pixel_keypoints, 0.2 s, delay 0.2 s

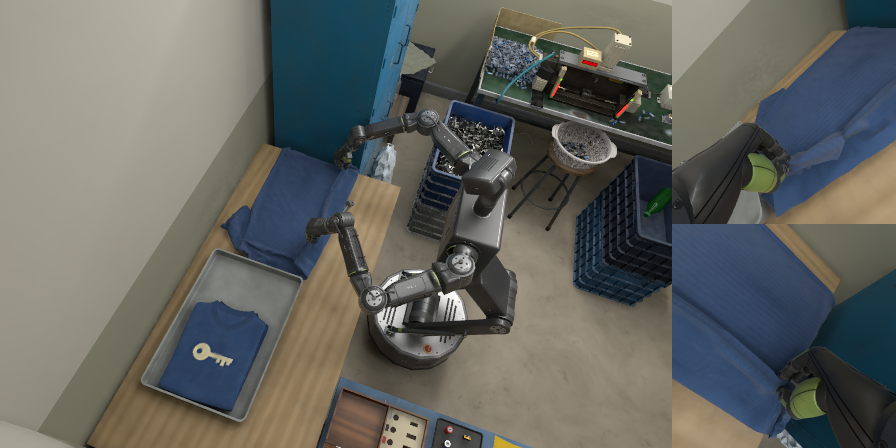R 47 -261 2130, 26 60 75, -91 -10 39, 0, tips 16 48 120, 23 58 125, 3 57 125, -12 52 122, -28 54 110. L -73 46 1801, -6 55 83, 90 40 -20, 0, tips 13 -50 120, 18 -58 126, 3 -54 125, -13 -49 121, -28 -50 109. Base. Camera 2490, 9 -53 -84

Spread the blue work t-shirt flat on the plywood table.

R503388498t503520489i497482492m501491496r500500500l500501500 L495496493497522494492520493t506479489i502522490m501509495r500499500l500500500 B500500500
